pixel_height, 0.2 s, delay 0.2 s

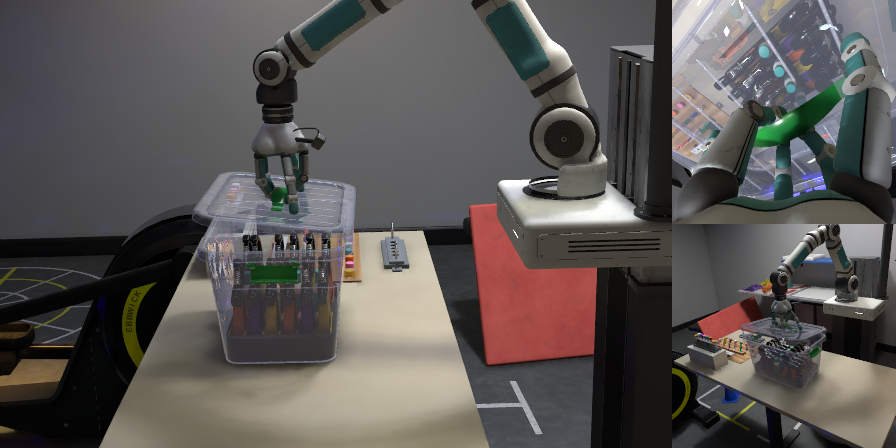R -118 443 1858, 0 100 -1, -100 0 3, 0, tips 0 -8 144, 91 -29 145, 6 6 143, -5 5 143, -91 -29 144. Base. Camera 718, -1 26 97, 100 3 0

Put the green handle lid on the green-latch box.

R281198272500500499500t500506497i498500501m487494492r514493491l502501501 B500500500
